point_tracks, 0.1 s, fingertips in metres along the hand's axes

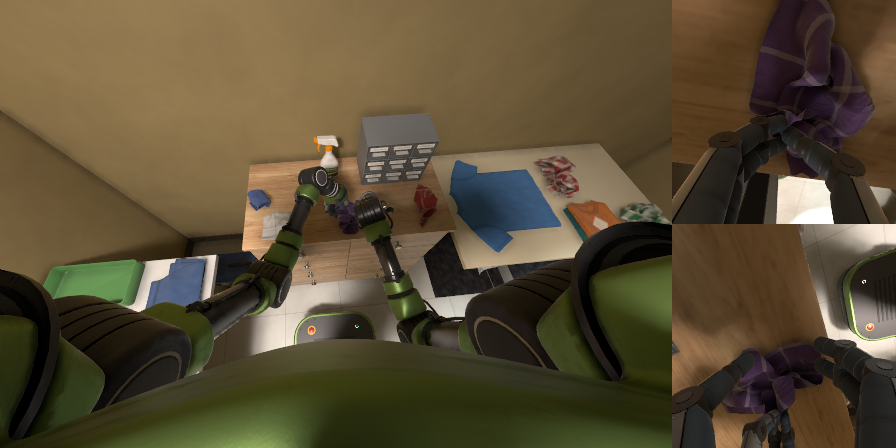R 114 -25 875, 2 33 94, -16 93 -32, 58, tips 0 -38 146, 12 37 147, -12 37 147. L -2 -54 920, 0 45 89, 99 -15 8, 0, tips 0 6 145, 12 -5 147, -12 -3 146. Base. Camera 1015, 0 -46 -89
0: (367.6, 204.0, 0.762)
1: (365.2, 207.5, 0.887)
2: (362.9, 226.0, 0.862)
3 thumb: (0.000, -0.038, 0.146)
4 index: (0.012, 0.037, 0.147)
5 middle: (-0.012, 0.037, 0.147)
10: (334.4, 193.2, 0.813)
11: (336.9, 209.5, 0.921)
12: (332.1, 210.3, 0.920)
13 thumb: (0.000, 0.006, 0.145)
14 index: (0.012, -0.005, 0.147)
15 middle: (-0.012, -0.003, 0.146)
base: (0.000, 0.000, 0.000)

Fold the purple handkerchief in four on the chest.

0: (367.6, 204.0, 0.762)
1: (365.2, 207.4, 0.888)
2: (362.9, 225.9, 0.862)
4 index: (0.012, 0.038, 0.147)
5 middle: (-0.012, 0.038, 0.147)
10: (333.1, 193.9, 0.803)
11: (335.8, 210.2, 0.911)
12: (331.0, 211.1, 0.909)
13 thumb: (0.000, -0.015, 0.134)
14 index: (0.012, 0.012, 0.138)
15 middle: (-0.012, 0.013, 0.138)
